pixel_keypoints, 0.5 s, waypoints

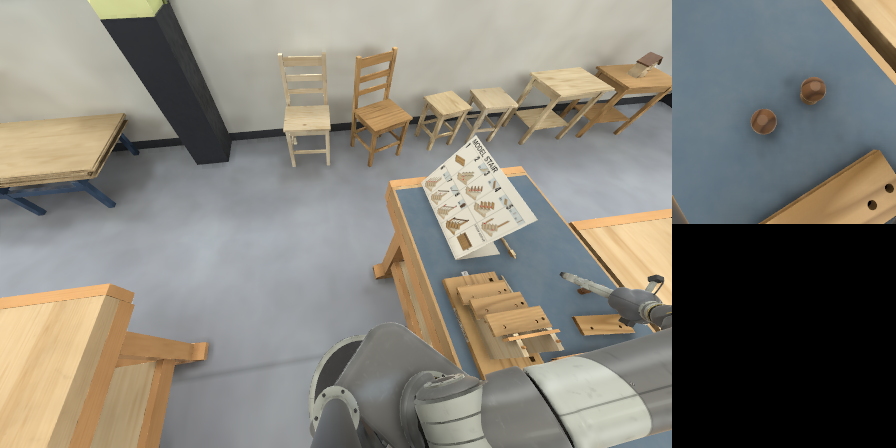R 931 239 810, 29 -3 96, 86 44 -25, 152, tips 0 -119 157, 30 116 161, 0 116 161, -30 118 161. Base. Camera 867, 0 -54 -84

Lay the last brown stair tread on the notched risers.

R807622473739594476797624485t500509508i500492505m500492505r500491506 B500500500
